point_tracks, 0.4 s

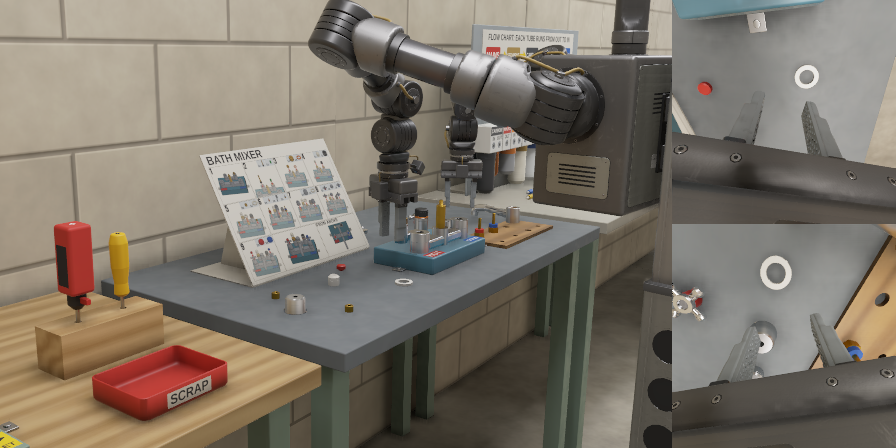R 346 -59 2144, 0 97 22, 100 2 -9, 56. L 119 19 1635, -1 97 23, 55 19 -81, 42. Base. Camera 1304, 1 -98 -22
0: (460.5, 159.2, 2.118)
1: (445.2, 201.6, 2.148)
2: (472.7, 202.2, 2.141)
10: (392.1, 176.1, 1.608)
11: (399.8, 234.7, 1.610)
12: (382.1, 228.9, 1.660)
base: (0.000, 0.000, 0.000)

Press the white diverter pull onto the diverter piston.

0: (459.2, 165.5, 2.168)
1: (444.2, 206.8, 2.199)
2: (471.0, 207.4, 2.192)
10: (348.6, 184.4, 1.587)
11: (356.6, 243.8, 1.589)
12: (339.7, 237.6, 1.639)
